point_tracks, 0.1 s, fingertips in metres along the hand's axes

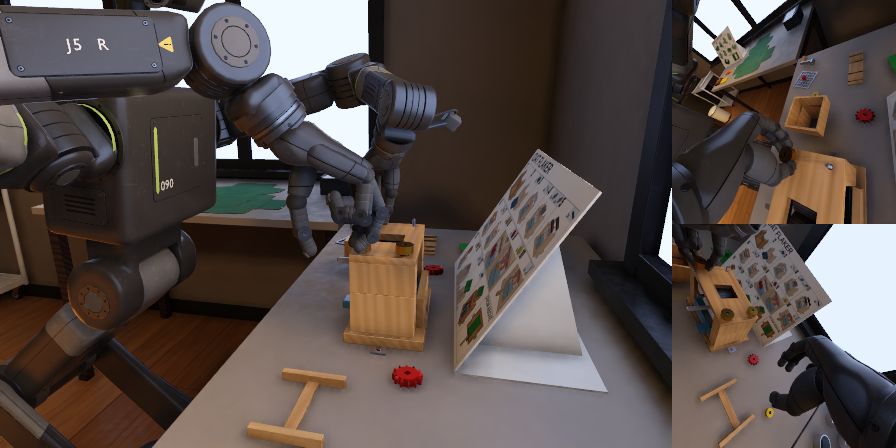R -2 20 498, 2 96 28, 96 -10 28, 40, tips 15 19 124, 24 74 125, 6 74 125, -10 40 66, -21 39 59. L 80 -17 818, 2 96 27, 42 24 -88, 18, tips 16 -30 124, 24 -63 125, 6 -64 125, -10 -43 56, -22 -42 51. Base. Camera 377, -2 -96 -28
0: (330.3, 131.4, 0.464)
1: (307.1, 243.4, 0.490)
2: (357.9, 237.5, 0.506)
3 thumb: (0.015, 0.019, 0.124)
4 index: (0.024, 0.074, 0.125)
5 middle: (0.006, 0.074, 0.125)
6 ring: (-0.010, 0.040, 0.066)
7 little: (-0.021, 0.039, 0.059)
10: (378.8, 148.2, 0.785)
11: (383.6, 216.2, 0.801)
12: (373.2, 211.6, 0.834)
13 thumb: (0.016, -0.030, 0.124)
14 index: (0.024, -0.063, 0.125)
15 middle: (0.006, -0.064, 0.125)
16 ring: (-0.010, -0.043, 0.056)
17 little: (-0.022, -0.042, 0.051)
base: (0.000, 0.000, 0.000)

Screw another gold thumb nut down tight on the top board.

0: (330.0, 131.3, 0.464)
1: (306.8, 243.3, 0.489)
2: (357.8, 237.4, 0.506)
3 thumb: (0.014, 0.019, 0.125)
7 little: (-0.022, 0.039, 0.060)
10: (379.0, 147.6, 0.784)
11: (381.8, 214.8, 0.807)
12: (375.2, 212.0, 0.827)
13 thumb: (0.015, -0.040, 0.121)
14 index: (0.023, -0.058, 0.124)
15 middle: (0.006, -0.058, 0.123)
16 ring: (-0.010, -0.044, 0.056)
17 little: (-0.021, -0.042, 0.051)
